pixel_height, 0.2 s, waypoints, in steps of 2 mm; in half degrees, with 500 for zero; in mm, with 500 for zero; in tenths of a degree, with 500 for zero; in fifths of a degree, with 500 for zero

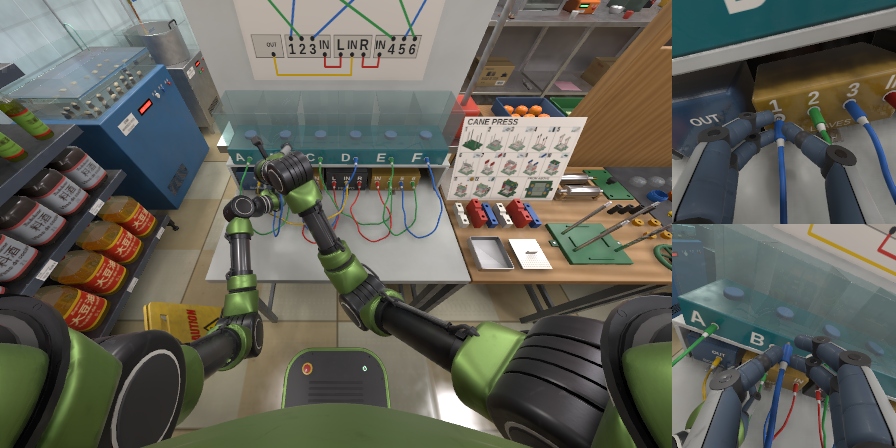R -169 430 556, -4 34 94, 90 -40 19, 8, tips 0 -9 146, 12 20 147, -12 11 145. L -212 625 616, 4 36 93, 96 26 -14, 6, tips 0 6 145, 12 -19 147, -12 -15 147. Base. Head 0 55. Camera 1503, 0 82 57, 100 0 0

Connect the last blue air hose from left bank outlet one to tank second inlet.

R279153537500501501492t500514494i500499500m500480490 L281185438500500534494t500490496i500500500m500520491 B500500500 E499500
